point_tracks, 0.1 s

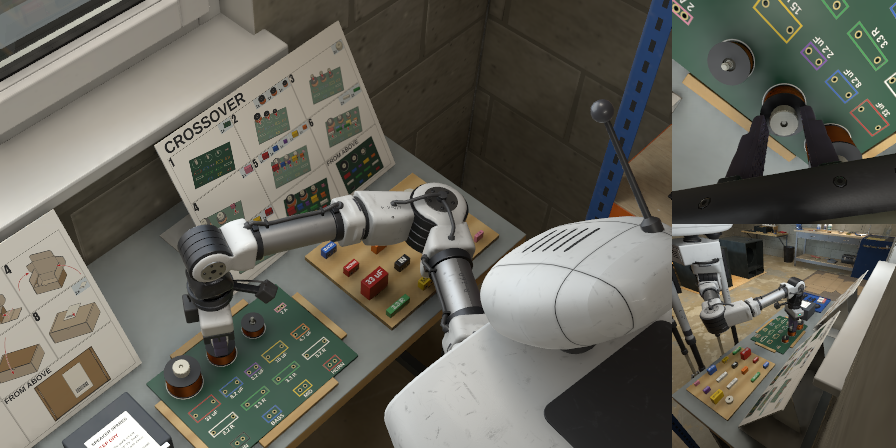R -187 182 1603, 0 63 78, 21 76 -62, 33. Base. Camera 2180, 0 -63 -77
0: (211.1, 294.0, 1.510)
1: (216.0, 323.6, 1.619)
2: (220.4, 350.9, 1.587)
base: (0.000, 0.000, 0.000)

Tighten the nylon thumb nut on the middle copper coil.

0: (211.1, 294.0, 1.510)
1: (216.4, 325.6, 1.617)
2: (220.0, 348.8, 1.590)
